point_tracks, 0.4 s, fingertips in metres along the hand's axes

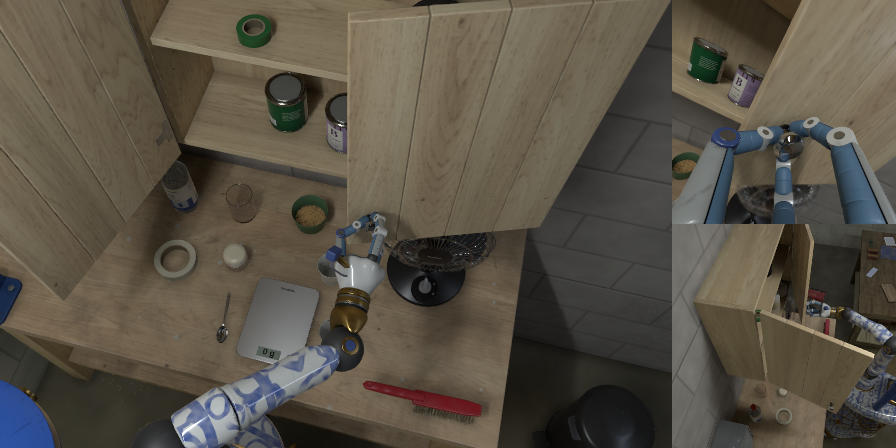R 66 -5 1216, 22 -87 45, 98 19 -11, 9, tips 0 -9 140, 14 7 144, -11 6 143. Camera 1616, -1 -46 -89
0: (356.9, 278.3, 1.162)
1: (362.5, 218.6, 1.217)
2: (377.7, 221.5, 1.214)
3 thumb: (0.000, -0.009, 0.140)
4 index: (0.014, 0.007, 0.144)
5 middle: (-0.011, 0.006, 0.143)

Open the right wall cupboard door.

0: (383.5, 327.3, 1.120)
1: (376.1, 262.7, 1.175)
2: (396.2, 264.0, 1.173)
3 thumb: (0.000, 0.007, 0.132)
4 index: (-0.019, -0.009, 0.118)
5 middle: (0.020, -0.009, 0.118)
